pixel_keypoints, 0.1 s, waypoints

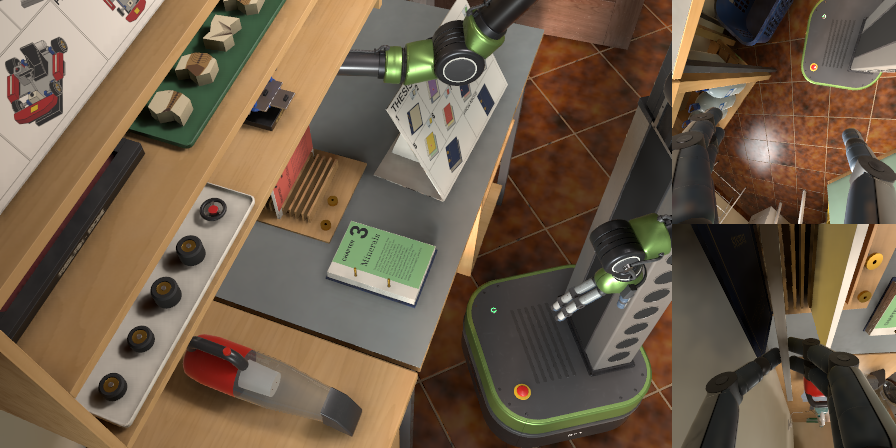R -188 -179 1675, -14 81 57, 92 32 -24, 2, tips 0 -9 144, 12 10 146, -12 10 146. L 515 166 1480, -20 59 78, 95 -7 29, 126, tips 0 75 145, 12 -74 147, -12 -74 147. Base. Camera 1485, -8 -54 -84

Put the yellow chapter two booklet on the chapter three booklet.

R423319478405392465410397466t500527483i500477487m500478488 L782574500
